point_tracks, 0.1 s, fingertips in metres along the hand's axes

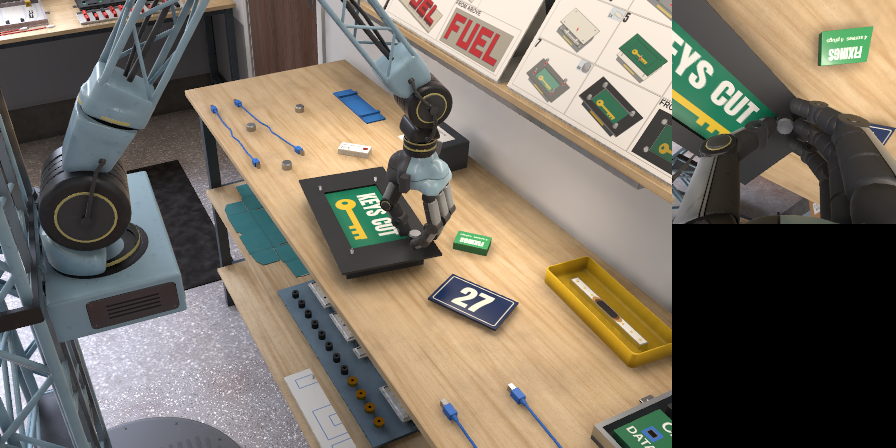R 153 10 1355, 2 82 58, 86 28 -42, 21, tips 0 -22 176, 30 16 177, 0 22 179, -30 16 177. Camera 869, -2 -82 -57
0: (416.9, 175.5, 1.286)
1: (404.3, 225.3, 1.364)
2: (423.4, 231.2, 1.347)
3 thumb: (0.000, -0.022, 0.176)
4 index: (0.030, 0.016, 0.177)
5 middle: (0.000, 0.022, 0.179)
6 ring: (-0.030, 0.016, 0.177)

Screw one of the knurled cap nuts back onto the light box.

0: (417.2, 175.5, 1.286)
1: (409.9, 225.2, 1.364)
2: (418.7, 231.4, 1.347)
3 thumb: (0.000, -0.015, 0.174)
5 middle: (0.000, 0.013, 0.176)
6 ring: (-0.030, 0.015, 0.177)
